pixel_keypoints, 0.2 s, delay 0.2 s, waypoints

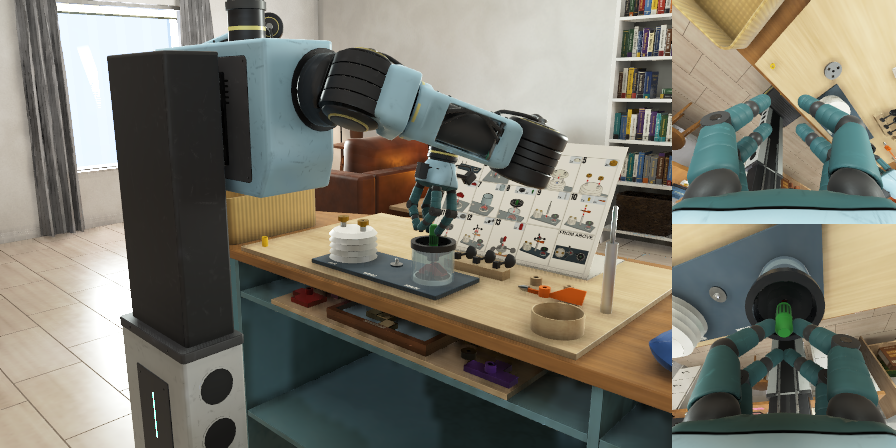R 183 5 1214, -20 97 11, 47 20 -86, 13, tips 19 -14 130, 19 15 131, -19 6 128, -19 -7 128. L -152 -250 1483, 2 97 24, 100 -2 0, 27, tips 19 22 131, 19 -21 131, -19 -22 131, -19 22 131. Base. Camera 1292, -2 -97 -23

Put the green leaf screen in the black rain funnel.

R602424501586510496592513505t500507498i500489496m500496498r500504498 L435272500449347500427347500t499501499i500500500m500500500r500500500 B500500499
